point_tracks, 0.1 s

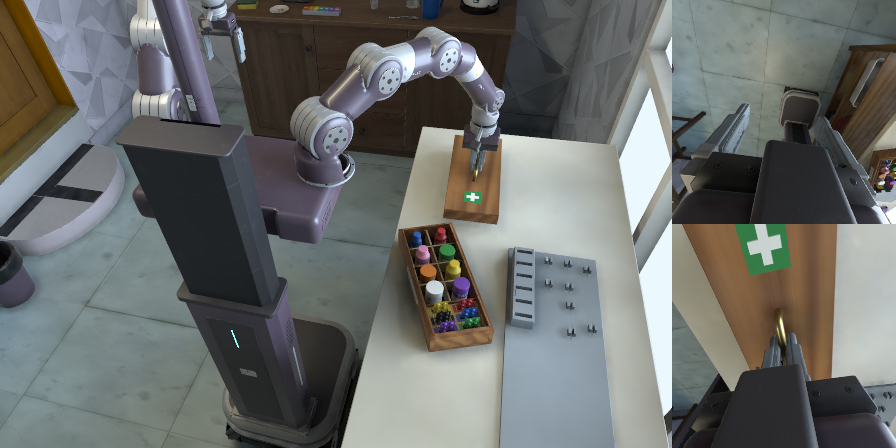R 407 -171 1465, 6 69 72, 97 13 -21, 11. L -328 -500 1500, 7 69 72, 96 14 -23, 94. Base. Camera 1045, -7 -69 -72
0: (481.3, 129.9, 1.379)
1: (469.7, 163.5, 1.468)
2: (480.6, 164.7, 1.462)
10: (215.0, 14.8, 1.414)
11: (242.2, 56.1, 1.487)
12: (207.2, 53.5, 1.513)
base: (0.000, 0.000, 0.000)

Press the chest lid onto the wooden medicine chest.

0: (485.3, 123.4, 1.336)
1: (475.1, 158.7, 1.424)
2: (482.4, 159.4, 1.420)
10: (214.6, 14.9, 1.414)
11: (241.9, 56.2, 1.486)
12: (206.9, 53.6, 1.513)
